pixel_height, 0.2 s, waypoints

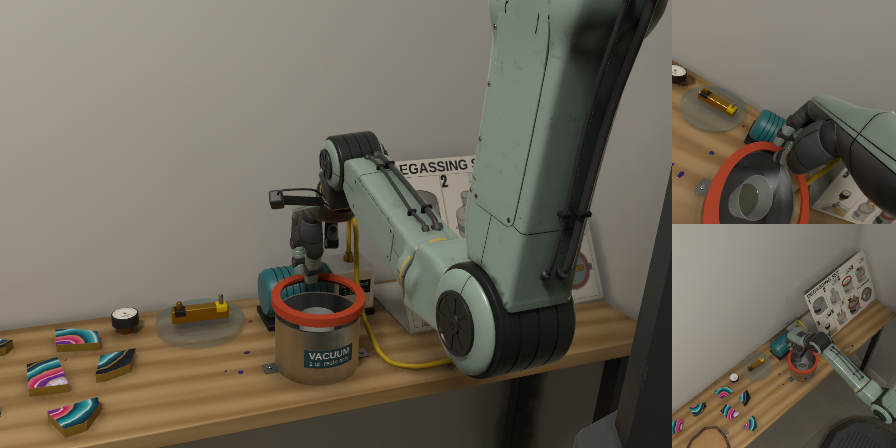R -29 449 958, -4 100 6, -24 -7 97, 5, tips 19 44 149, 31 68 150, 8 68 150, -14 51 67. Camera 578, 1 36 93, 100 -3 0

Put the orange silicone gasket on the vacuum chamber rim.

R308273124500500500495t503527490i497485494m499488494r500500500
